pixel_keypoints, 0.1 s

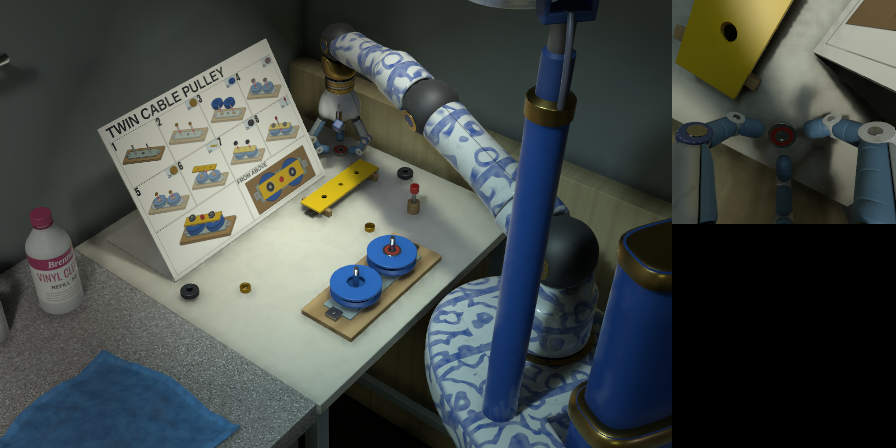R 8 -160 1978, 0 78 63, -85 -34 42, 47, tips 0 -32 133, 27 16 132, -27 15 133. Base. Camera 1130, 0 -78 -63

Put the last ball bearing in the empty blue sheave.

R504317502518396502488381503t500500500i500500500m500500500
